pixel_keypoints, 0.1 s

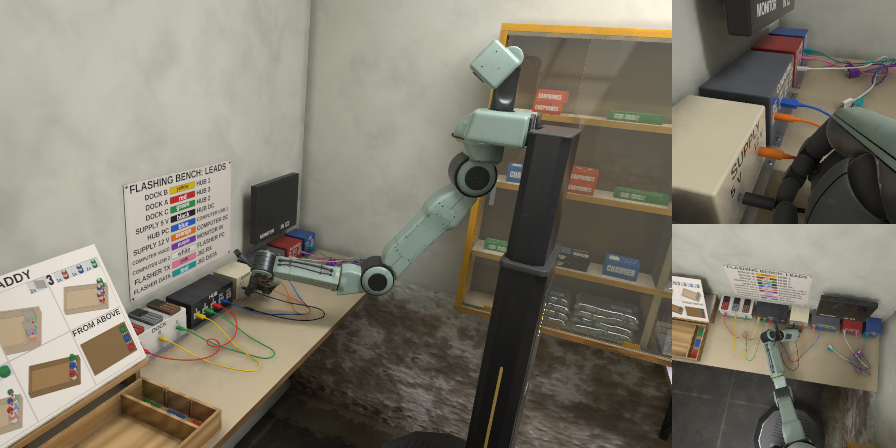R -290 236 1729, -53 68 51, 50 -24 83, 0, tips 21 45 129, 26 63 131, 9 54 77, -14 52 68. Base. Camera 817, 7 -95 -31

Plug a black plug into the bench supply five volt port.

R430566501411602498417597503t502508496i501491495m500500500r500500500 B500500500
